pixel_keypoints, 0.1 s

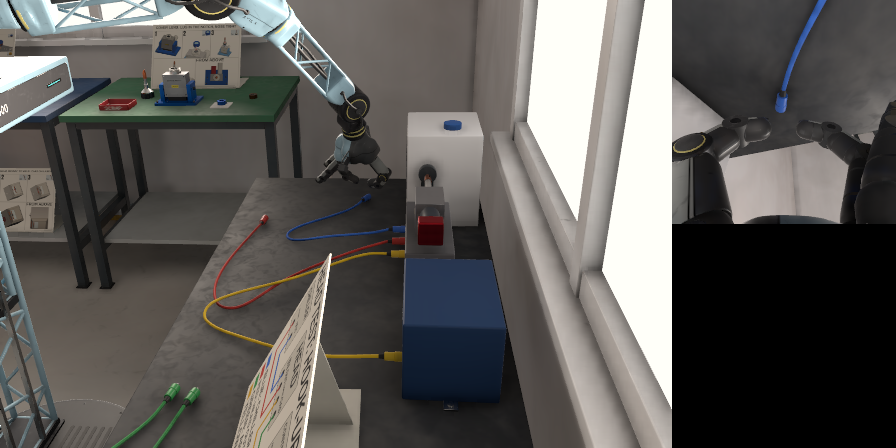R 75 -111 1815, 16 67 72, -88 -23 41, 27, tips 0 -26 158, 30 121 161, 0 24 160, -30 125 157. Camera 749, -4 -90 -43

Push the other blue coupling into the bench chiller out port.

R520392501533443503520439501t500500500i500504496m500500499r500501499
